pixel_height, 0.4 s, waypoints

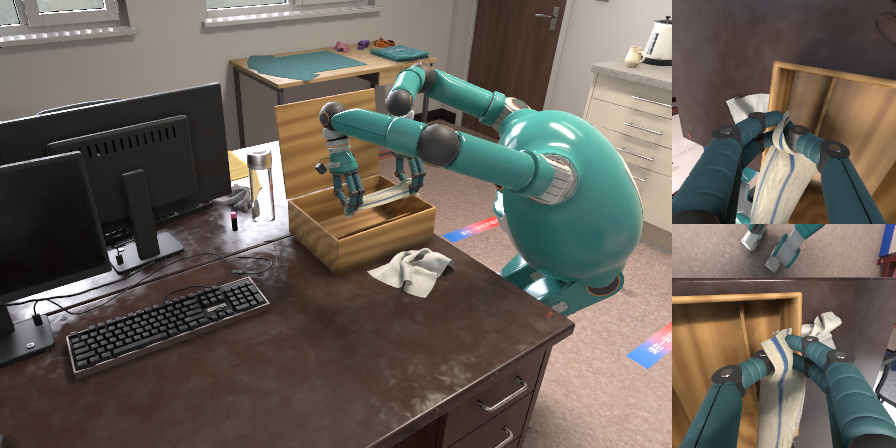R 216 641 1293, 18 95 -26, 54 -31 -78, 0, tips 0 -7 145, 12 8 147, -12 11 146. L 40 640 1178, 18 94 -29, -61 34 72, 0, tips 0 2 145, 12 -9 146, -12 -10 145. Base. Camera 810, 0 51 86, 100 -1 0

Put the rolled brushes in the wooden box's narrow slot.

R409201124490500494500t500524485i500479489m500483492 L350221126471500480500t500476484i500521490m500516493 B500500500
